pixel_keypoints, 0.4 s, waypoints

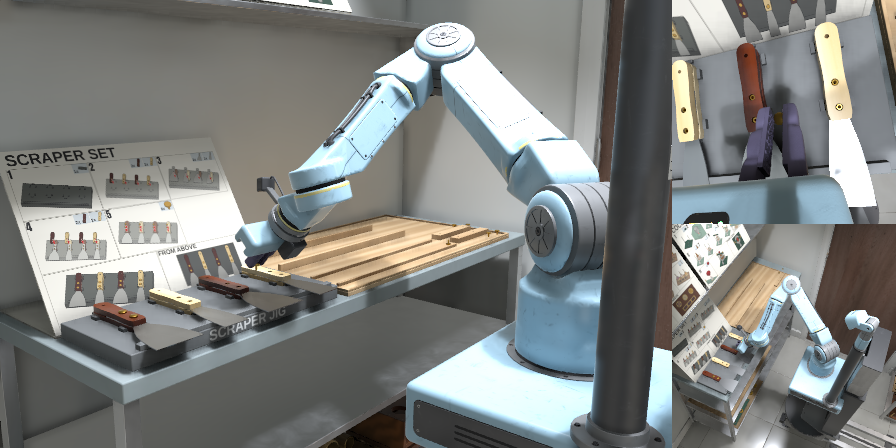R -128 58 1110, -54 60 58, 65 -14 75, 10. Base. Camera 363, 0 -98 -20

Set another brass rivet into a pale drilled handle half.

R417502420375572428385568423
